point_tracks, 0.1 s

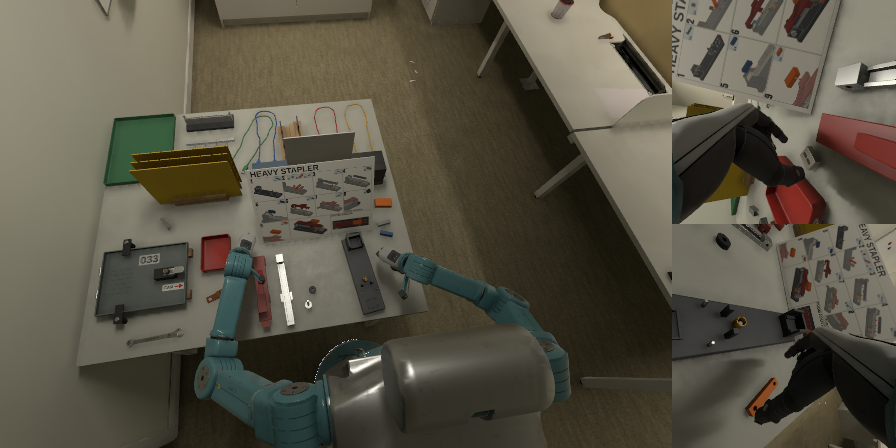R 187 133 1103, 19 28 94, -75 -58 32, 60, tips 15 -5 125, 15 98 126, 6 43 74. L -325 91 1108, -45 28 85, -23 88 -42, 28, tips 15 -17 125, 16 -76 125, 6 -43 75. Base. Camera 1966, 5 -42 -91
0: (387.9, 254.9, 0.991)
1: (398.5, 268.6, 1.090)
2: (379.9, 254.3, 1.116)
3: (0.015, -0.005, 0.125)
4: (0.015, 0.098, 0.126)
5: (0.006, 0.043, 0.074)
10: (249.2, 241.1, 1.007)
11: (239.0, 255.6, 1.098)
12: (243.9, 243.0, 1.118)
13: (0.015, -0.017, 0.125)
14: (0.016, -0.076, 0.125)
15: (0.006, -0.043, 0.075)
base: (0.000, 0.000, 0.000)

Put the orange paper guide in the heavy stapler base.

0: (388.8, 255.8, 0.994)
1: (400.3, 268.1, 1.094)
2: (383.8, 251.6, 1.121)
5: (0.006, 0.043, 0.073)
10: (249.2, 241.1, 1.007)
11: (239.1, 255.6, 1.098)
12: (243.9, 243.0, 1.118)
